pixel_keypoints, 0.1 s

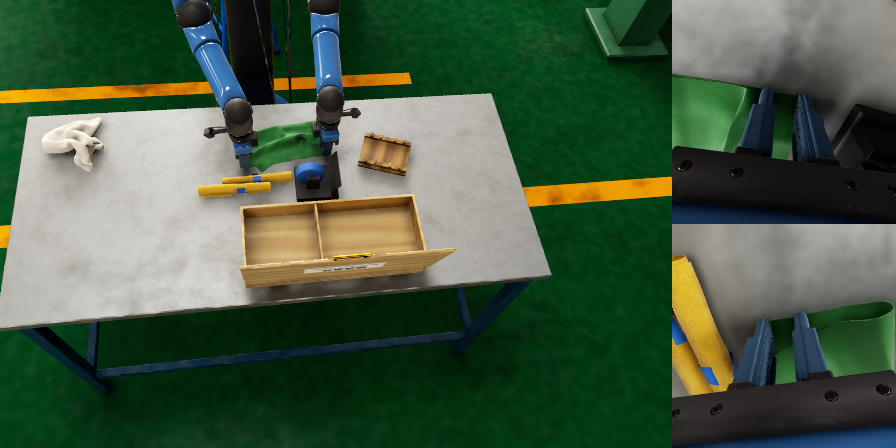R -279 -194 1723, -7 47 88, -22 -87 44, 21. L -33 -236 1765, -8 48 88, 23 86 -45, 21. Base. Camera 2312, 8 -48 -88

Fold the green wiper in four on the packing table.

R405368501 L491350501 B500500500
